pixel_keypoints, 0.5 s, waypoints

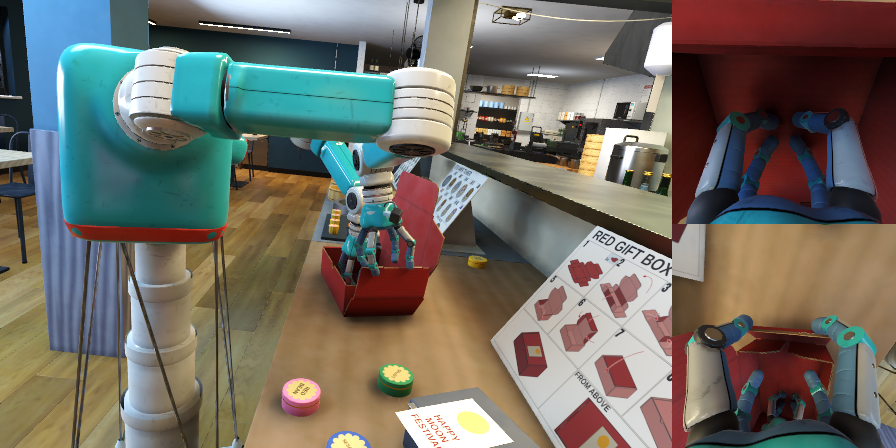R 101 80 840, 13 98 14, -85 4 53, 83, tips 0 -51 123, 47 0 123, 0 45 123, -45 0 123. L 51 147 1056, -8 96 28, 51 -21 83, 25, tips 0 21 120, 17 0 119, 0 -17 119, -17 0 119. Base. Camera 1180, 10 -96 -26

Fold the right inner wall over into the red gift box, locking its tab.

R574501332595602388546578384t500505500i498500500m500501500r499500500 L521526503522587507511597496t500505503i508500504m500492504r492500504 B500500500
